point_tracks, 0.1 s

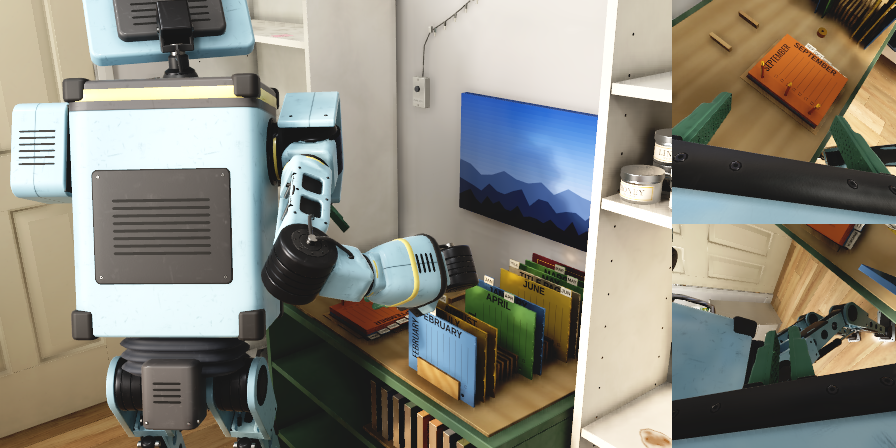R 75 146 1433, -64 33 70, 67 68 30, 12. L -9 25 1796, 65 75 -9, -48 31 -82, 110. Base. Camera 817, -4 -94 -34
0: (418.1, 281.9, 1.349)
1: (368.3, 293.3, 1.428)
2: (379.3, 304.0, 1.438)
10: (299.2, 196.3, 1.807)
11: (318.0, 242.2, 1.743)
12: (343.7, 224.8, 1.849)
base: (0.000, 0.000, 0.000)

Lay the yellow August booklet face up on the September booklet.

0: (441.9, 266.1, 1.327)
1: (392.4, 287.6, 1.403)
2: (405.2, 295.8, 1.414)
10: (299.3, 196.5, 1.807)
11: (318.1, 242.5, 1.743)
12: (343.8, 225.1, 1.849)
